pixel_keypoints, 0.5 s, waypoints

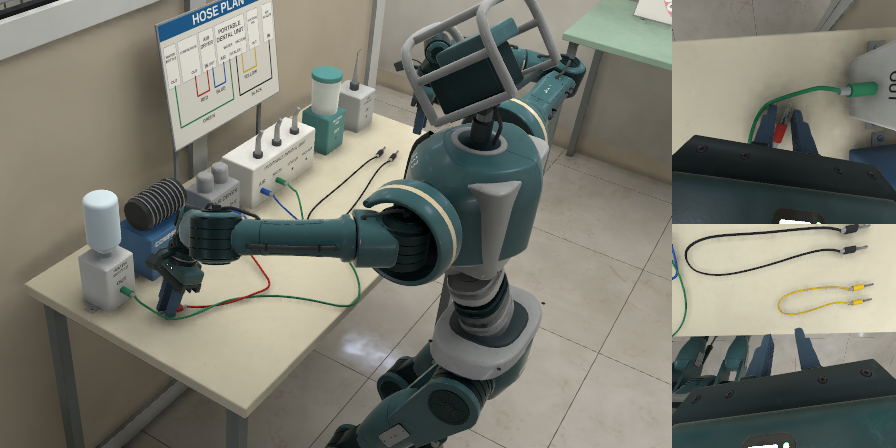R 207 -242 2029, -14 80 59, 35 -52 78, 31. L -354 178 1715, -33 88 35, -64 -48 60, 21. Base. Camera 1977, 8 -81 -57

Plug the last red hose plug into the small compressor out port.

R592287500 L357548509336613510347631508 B500500500
